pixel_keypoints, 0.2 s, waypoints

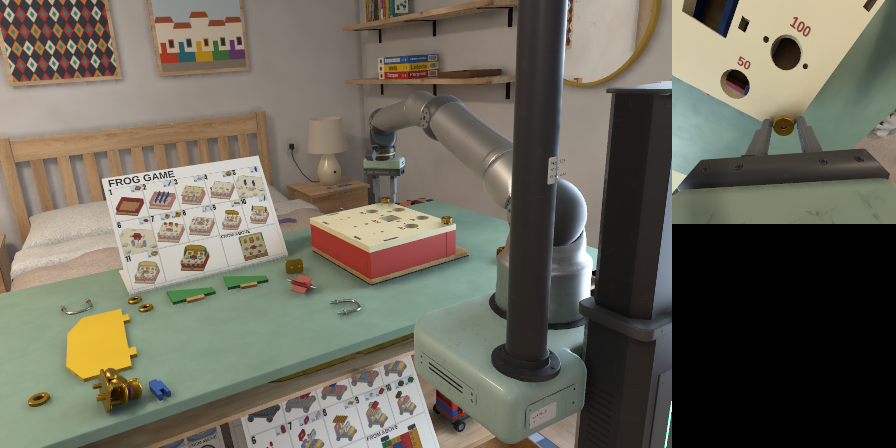R 146 -75 1527, 7 95 29, -91 -6 41, 36. Base. Camera 502, -7 -95 -29

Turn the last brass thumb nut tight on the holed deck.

R546400499557461503539460498 B500499500
